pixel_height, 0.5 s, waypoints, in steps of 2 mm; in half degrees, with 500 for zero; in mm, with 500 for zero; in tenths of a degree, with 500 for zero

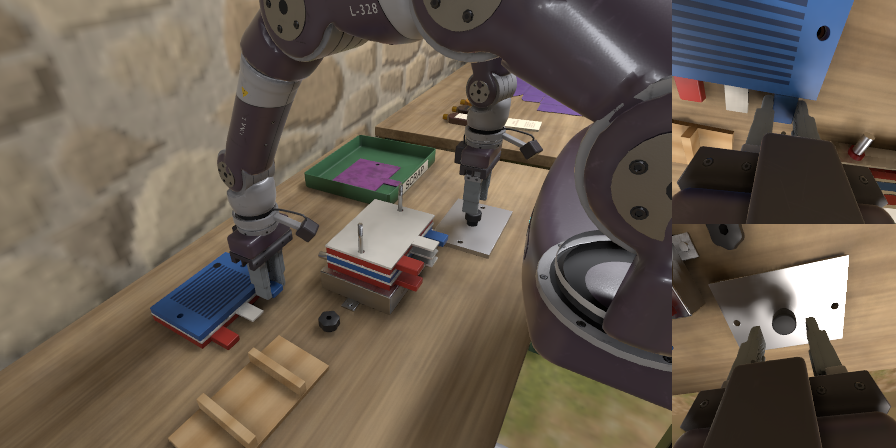R 253 437 715, 1 100 0, 55 0 84, 50. L -141 473 532, 1 100 -1, 55 0 84, 25. Base. Camera 1324, -3 56 83, 100 6 0

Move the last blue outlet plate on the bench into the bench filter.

R474199443500501500500 L263255456500501500476 B500499500
